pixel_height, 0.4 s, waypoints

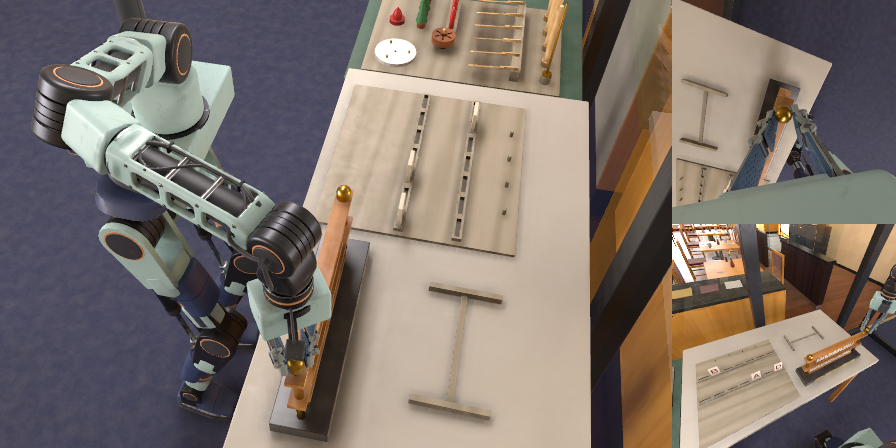R -61 920 499, 0 100 0, -92 0 -38, 26. Base. Camera 1145, 0 77 63, 100 0 0

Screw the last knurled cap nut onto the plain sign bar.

R295360212500500500475 B500500500
